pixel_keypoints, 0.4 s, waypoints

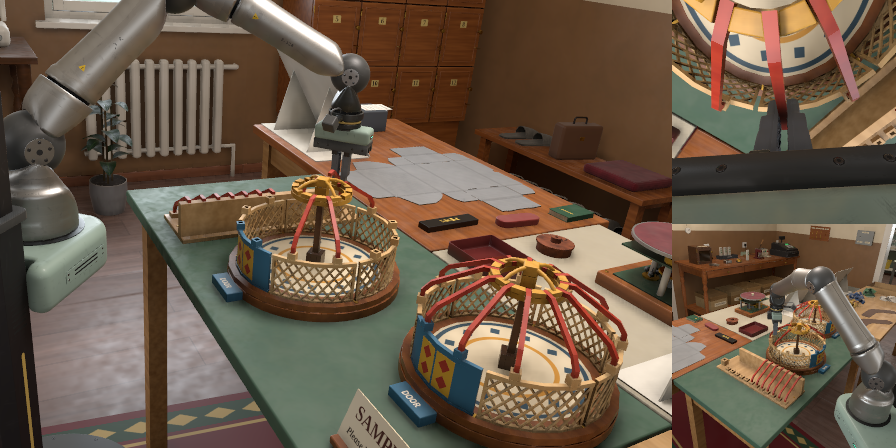R 6 -85 1358, -9 91 40, -96 -19 22, 6. Base. Camera 596, 10 -91 -39

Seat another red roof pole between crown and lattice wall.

R508360503506445503497442502 B500500500
